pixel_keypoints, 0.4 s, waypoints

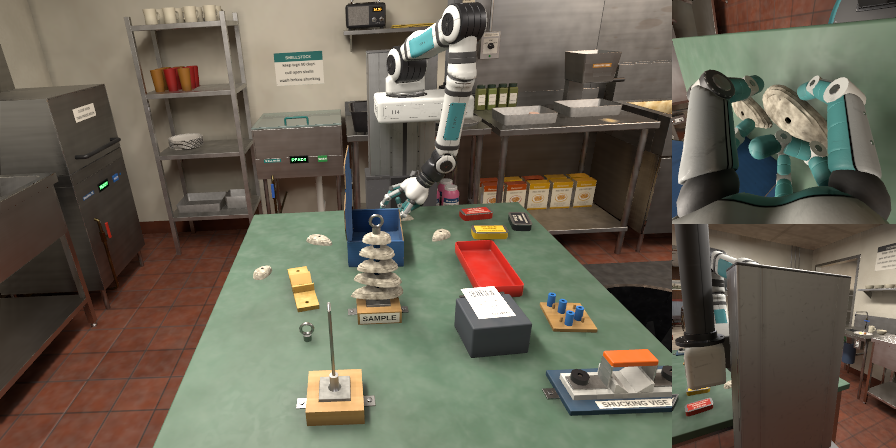R 203 -41 1569, -57 65 50, 45 75 -48, 56, tips 0 -49 147, 37 -12 146, -13 -17 93, -22 31 146, -47 -15 147. Base. Camera 633, -5 -91 -41

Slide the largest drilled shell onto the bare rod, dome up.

R579446500552471498561491502t500500500i489504500m500500500r507491500l500499500
